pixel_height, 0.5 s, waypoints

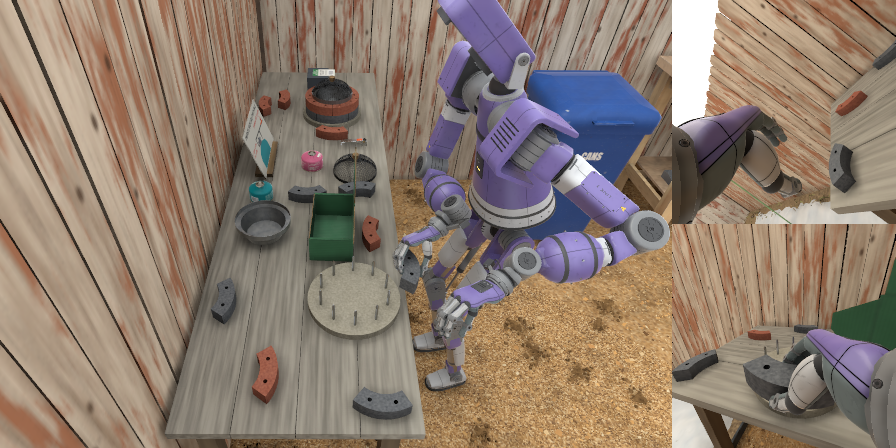R 221 988 899, -18 76 -63, -97 -23 0, 40, tips 15 18 124, 20 75 125, 5 72 125, -14 73 122. L 270 890 629, -37 79 -49, 81 53 24, 61, tips 15 -9 124, 21 -85 126, 4 -85 125, -12 -85 122. Base. Camera 1109, 0 67 74, 100 -1 0

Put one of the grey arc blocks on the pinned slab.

R389273121500500500485t503540485i500475493m501487496r500495499 L451329220500500500501t500500500i500499499m500501500r500500500
